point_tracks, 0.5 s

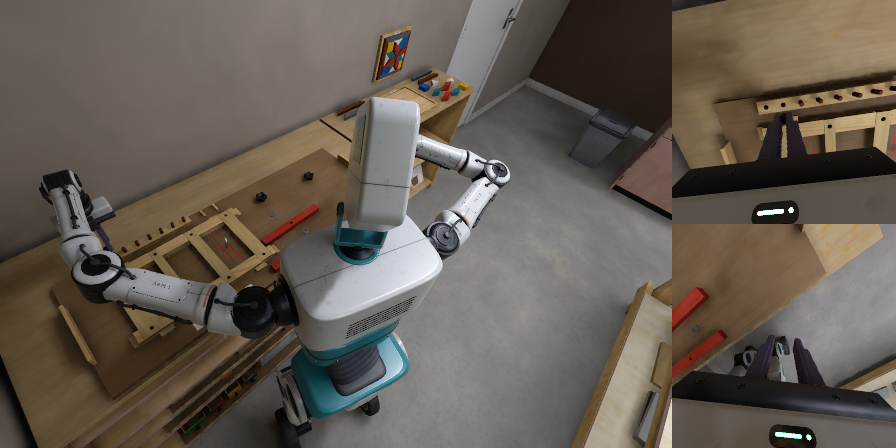R 157 -85 1186, -11 64 76, 99 5 10, 35. L -684 72 1006, -11 64 76, 71 -48 51, 9. Base. Camera 984, 11 -64 -76
0: (387.6, 172.7, 1.095)
1: (372.1, 198.2, 1.184)
2: (387.6, 199.1, 1.189)
10: (86.6, 221.0, 0.915)
11: (109.5, 244.7, 1.013)
12: (99.3, 249.7, 0.999)
base: (0.000, 0.000, 0.000)

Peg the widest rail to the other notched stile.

0: (387.6, 172.8, 1.095)
1: (372.1, 198.2, 1.183)
2: (387.6, 199.1, 1.189)
10: (98.9, 245.5, 0.849)
11: (120.8, 269.2, 0.945)
12: (113.3, 273.2, 0.935)
